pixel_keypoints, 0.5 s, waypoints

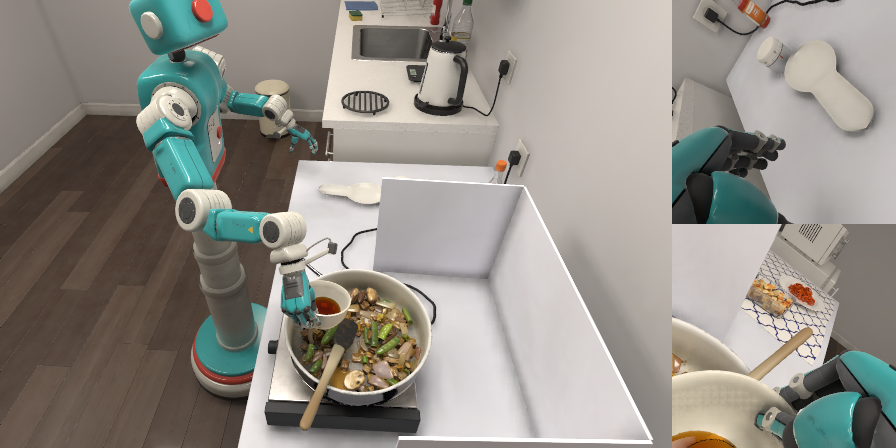R -35 163 692, 34 76 56, -6 61 -79, 0, tips 11 26 82, 14 33 83, 2 32 82, -8 28 78, -17 30 72. L -107 -233 1312, -1 75 67, -100 -4 3, 63, tips 10 8 81, 14 -69 82, 3 -70 83, -8 -70 80, -19 -69 68. Camera 813, 1 -75 -66

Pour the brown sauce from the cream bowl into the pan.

R478559523491651482491661477t505536470i496473480m502485489r500500501l500500500 L464340500453390500479391500
